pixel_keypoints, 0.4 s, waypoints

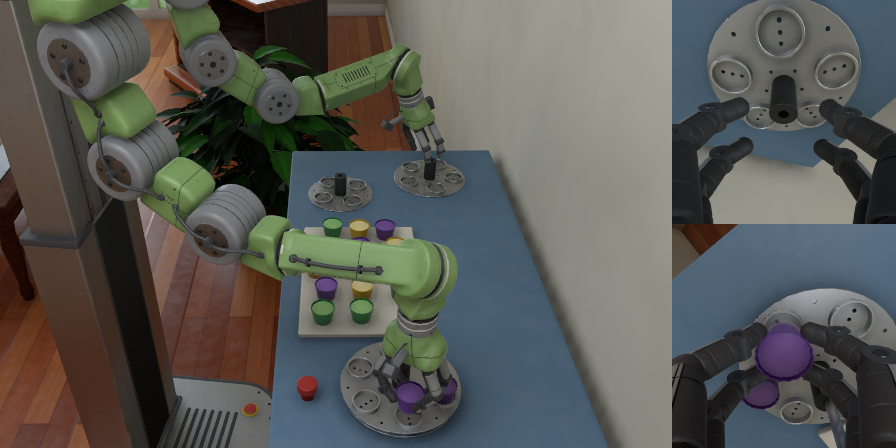R 118 268 1067, 0 82 58, -86 -30 42, 25, tips 19 -20 146, 18 21 146, -18 21 147, -18 -20 146. L 228 -190 1701, 31 69 65, -38 -54 75, 54, tips 19 35 147, 18 -35 147, -18 -34 147, -18 34 147. Base. Camera 919, 0 -82 -58

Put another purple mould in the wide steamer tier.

R578671502582758505564746499t499509498i500487496m500485495r500513496 L577330500581376502597398499t500500500i500500500m500500500r500500500 B500500500
